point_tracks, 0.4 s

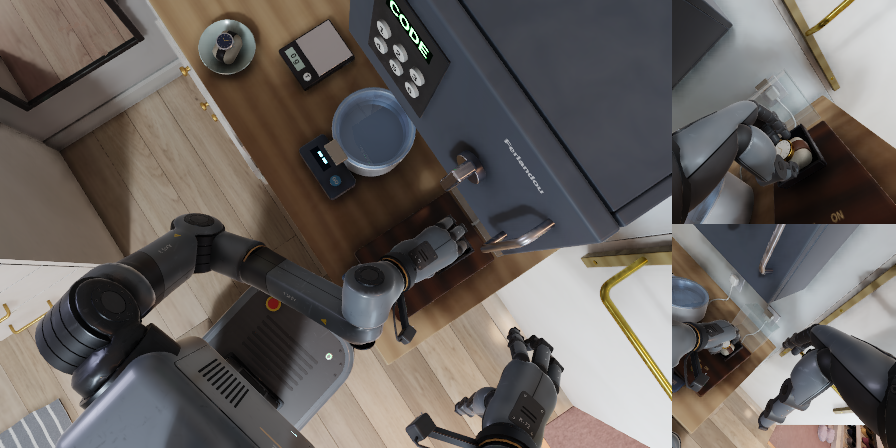R 204 195 683, 0 10 100, 68 -73 7, 96, tips 17 -13 122, 29 106 123, 6 107 125, -18 107 121. L 185 46 934, 24 -6 97, -79 57 23, 38, tips 17 -20 123, 26 -74 125, 6 -75 125, -15 -71 121. Camera 1906, 0 -10 -100
0: (525.9, 394.0, 0.563)
1: (462.6, 406.8, 0.679)
2: (521.6, 340.0, 0.687)
3: (0.017, -0.013, 0.122)
4: (0.029, 0.106, 0.123)
5: (0.006, 0.107, 0.125)
6: (-0.018, 0.107, 0.121)
10: (435.3, 257.1, 0.818)
11: (425.7, 258.0, 0.941)
12: (453.1, 239.8, 0.927)
13: (0.017, -0.020, 0.123)
14: (0.026, -0.074, 0.125)
15: (0.006, -0.075, 0.125)
16: (-0.015, -0.071, 0.121)

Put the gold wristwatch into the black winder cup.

0: (525.9, 394.0, 0.563)
1: (462.7, 406.9, 0.679)
2: (521.6, 340.1, 0.687)
10: (434.7, 258.6, 0.797)
11: (421.3, 261.7, 0.921)
12: (456.9, 238.2, 0.904)
13: (0.017, -0.009, 0.123)
14: (0.027, -0.084, 0.125)
15: (0.006, -0.085, 0.125)
16: (-0.016, -0.084, 0.121)
